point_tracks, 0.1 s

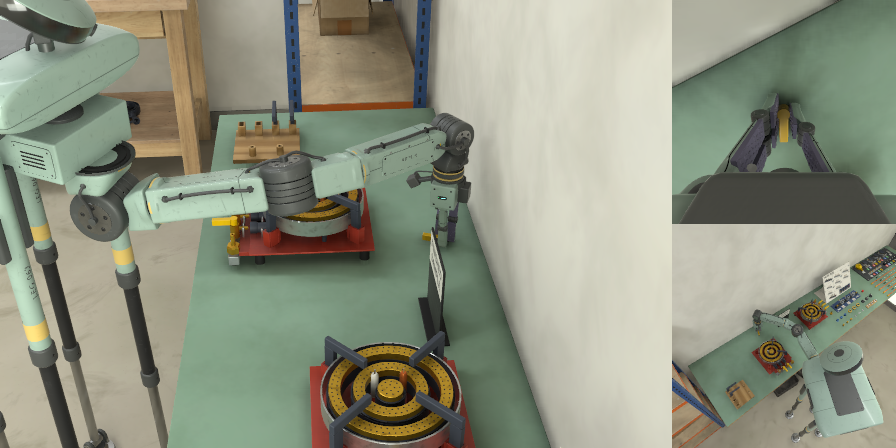R 232 26 1732, 2 83 55, -35 52 -78, 14. Base. Camera 1005, -1 -83 -56
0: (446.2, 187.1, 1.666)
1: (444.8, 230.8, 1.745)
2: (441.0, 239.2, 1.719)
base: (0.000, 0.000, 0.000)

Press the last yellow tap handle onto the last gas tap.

0: (446.0, 184.3, 1.662)
1: (443.8, 229.9, 1.736)
2: (441.6, 234.9, 1.720)
